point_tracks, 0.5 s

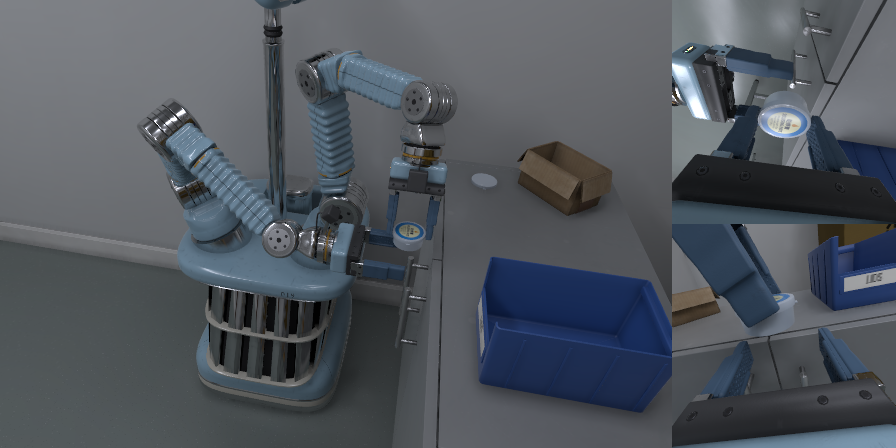R 119 60 935, 98 15 -12, -18 59 -79, 80. L 133 9 906, -10 95 30, 98 14 -13, 59. Camera 621, 4 -80 -60
0: (335.4, 245.4, 0.949)
1: (400.9, 239.0, 0.974)
2: (396.4, 273.3, 0.895)
10: (418.7, 162.5, 0.870)
11: (430.7, 231.1, 0.901)
12: (387.0, 224.8, 0.911)

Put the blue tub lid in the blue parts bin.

0: (335.4, 245.1, 0.948)
1: (400.9, 238.7, 0.973)
2: (396.5, 272.9, 0.894)
10: (413.3, 165.3, 0.862)
11: (422.6, 234.2, 0.894)
12: (383.9, 228.4, 0.902)
